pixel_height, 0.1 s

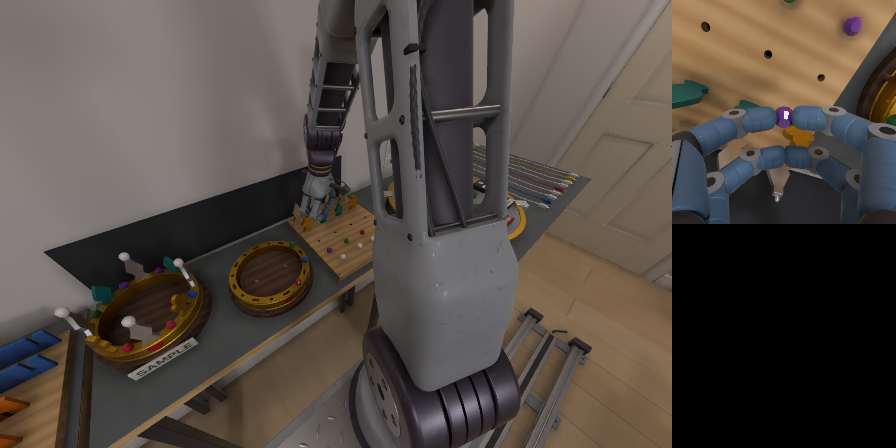R -56 423 538, -9 99 5, -47 0 -88, 10, tips 18 -13 131, 18 14 131, -18 6 131, -18 -6 131. Camera 487, 0 65 76, 100 0 0

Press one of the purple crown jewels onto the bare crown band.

R298219067500481501490t500507497i500489495m500490494r500511493
